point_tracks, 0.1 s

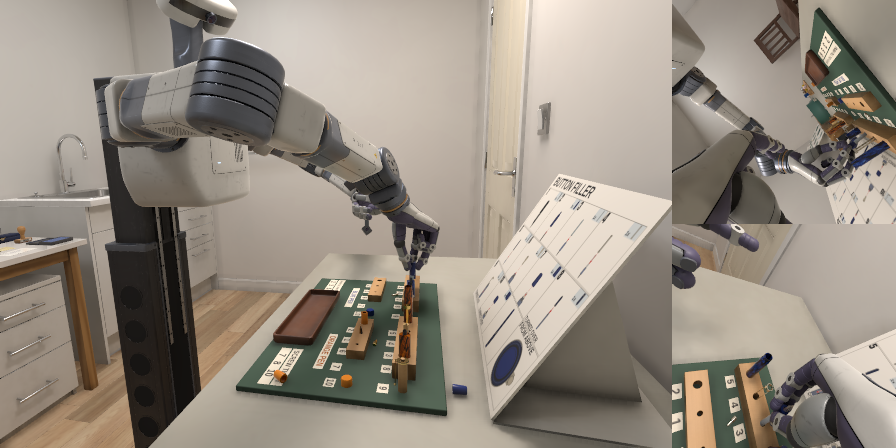R 156 81 799, 3 98 19, 85 -12 52, 2, tips 16 39 124, 23 52 125, 6 59 125, -10 40 60, -21 39 54. L 121 -32 944, 60 13 -79, 80 -13 58, 96, tips 15 12 123, 23 -106 124, 6 -106 125, -10 -40 66, -21 -39 60. Base. Camera 1121, -3 -98 -18
0: (410.6, 204.9, 0.777)
1: (406.1, 263.2, 0.794)
2: (414.0, 261.4, 0.805)
3: (0.016, 0.039, 0.124)
4: (0.023, 0.052, 0.125)
5: (0.006, 0.059, 0.125)
6: (-0.010, 0.040, 0.060)
7: (-0.021, 0.039, 0.054)
10: (353.4, 205.2, 1.039)
11: (401.2, 207.2, 0.978)
12: (366.7, 212.6, 0.910)
13: (0.015, 0.012, 0.123)
14: (0.023, -0.106, 0.124)
15: (0.006, -0.106, 0.125)
16: (-0.010, -0.040, 0.066)
17: (-0.021, -0.039, 0.060)
base: (0.000, 0.000, 0.000)

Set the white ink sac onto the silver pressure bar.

0: (410.0, 204.5, 0.776)
1: (405.9, 262.9, 0.793)
2: (413.1, 261.2, 0.803)
3: (0.016, 0.047, 0.121)
4: (0.023, 0.050, 0.124)
5: (0.006, 0.053, 0.122)
6: (-0.010, 0.040, 0.058)
7: (-0.021, 0.040, 0.053)
10: (353.3, 205.2, 1.038)
11: (401.1, 207.3, 0.978)
12: (366.6, 212.6, 0.910)
16: (-0.010, -0.041, 0.066)
